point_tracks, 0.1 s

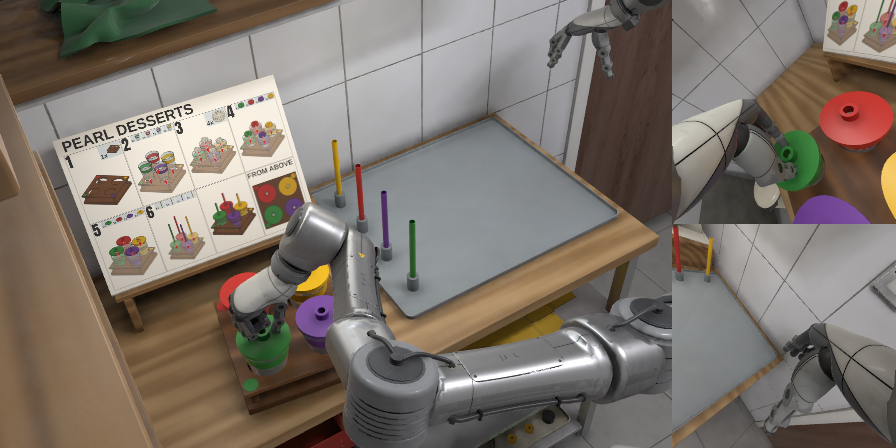R 523 -335 1571, 8 73 68, -80 -36 48, 104, tips 9 -10 133, 25 112 135, 6 113 135, -11 113 131. L -128 181 1247, 6 74 67, 95 -26 19, 15, tips 15 -27 134, 17 -68 135, 7 -48 68, -11 -47 60. Base. Camera 1112, -8 -73 -68
0: (587.9, 14.6, 1.489)
1: (607.7, 73.9, 1.541)
2: (552.1, 59.1, 1.600)
3: (0.009, -0.010, 0.133)
4: (0.025, 0.112, 0.135)
5: (0.006, 0.113, 0.135)
6: (-0.011, 0.113, 0.131)
10: (249.8, 281.2, 1.166)
11: (269.9, 326.6, 1.250)
12: (249.8, 332.5, 1.244)
13: (0.015, -0.027, 0.134)
14: (0.017, -0.068, 0.135)
15: (0.007, -0.048, 0.068)
16: (-0.011, -0.047, 0.060)
base: (0.000, 0.000, 0.000)

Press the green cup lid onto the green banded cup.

0: (587.9, 14.7, 1.489)
1: (607.7, 74.0, 1.541)
2: (552.2, 59.2, 1.600)
5: (0.007, 0.113, 0.135)
10: (249.8, 281.1, 1.166)
11: (273.3, 325.5, 1.252)
12: (246.4, 333.5, 1.243)
13: (0.013, -0.015, 0.134)
14: (0.016, -0.071, 0.135)
